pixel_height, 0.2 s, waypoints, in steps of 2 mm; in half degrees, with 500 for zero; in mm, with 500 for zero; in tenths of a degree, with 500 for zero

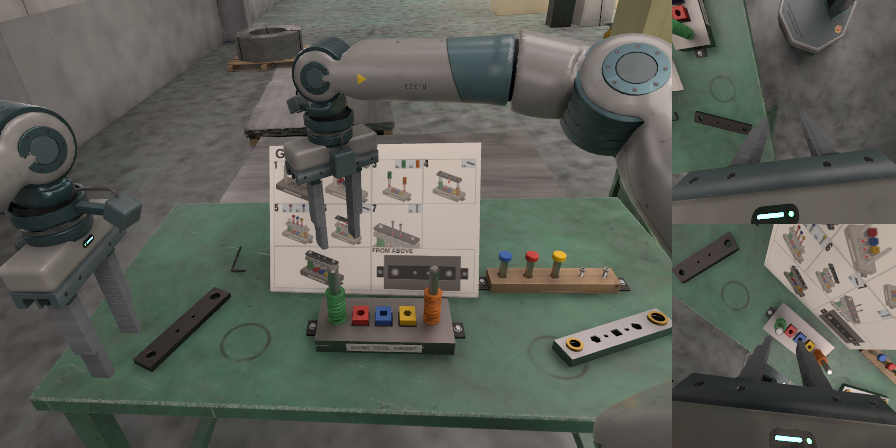R -25 408 601, 0 100 0, 89 0 45, 46. L -294 397 378, 0 100 0, -8 0 -100, 57. Base. Camera 1485, -4 54 84, 100 7 0

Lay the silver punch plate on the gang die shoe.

R373227545500524500503 L115343544 B500500500
